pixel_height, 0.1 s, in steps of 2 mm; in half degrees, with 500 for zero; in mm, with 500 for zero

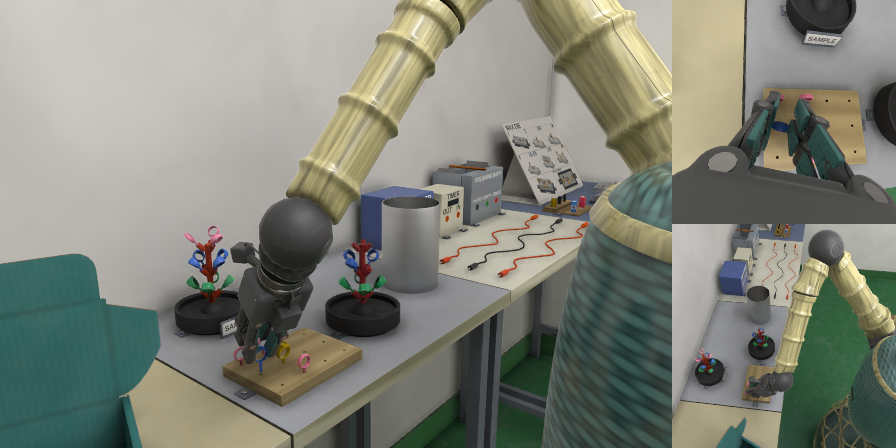R -122 371 754, -31 82 48, 84 0 54, 22. Camera 1261, -1 26 97, 100 2 0

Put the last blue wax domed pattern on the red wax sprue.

R263316461497487498498
